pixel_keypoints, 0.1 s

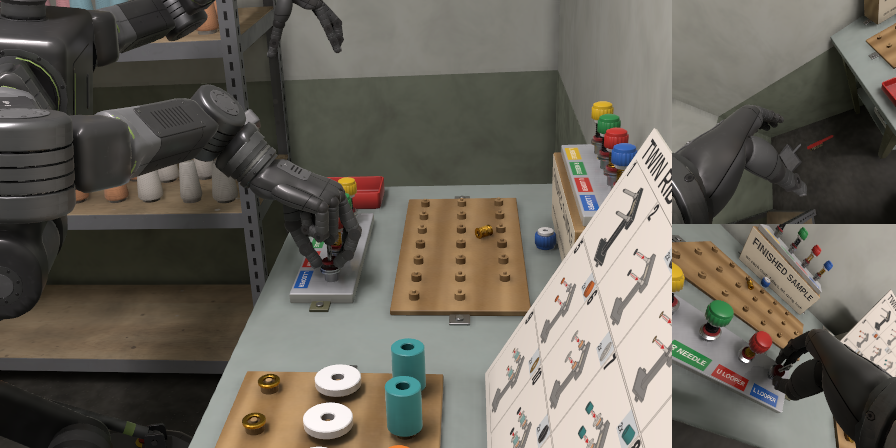R -11 40 1097, 21 93 31, 96 -14 -22, 17, tips 15 31 124, 24 64 126, 6 62 125, -10 43 56, -22 42 51. L -56 -315 1563, 7 92 39, -99 11 -8, 96, tips 15 12 123, 21 -106 124, 4 -106 125, -13 -107 122, -28 -104 102. Base. Camera 508, -7 -92 -39

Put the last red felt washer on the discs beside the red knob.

R470410499475549500507542499t500497500i500503500m500504500r500500500l500500500 L462140500 B500500500
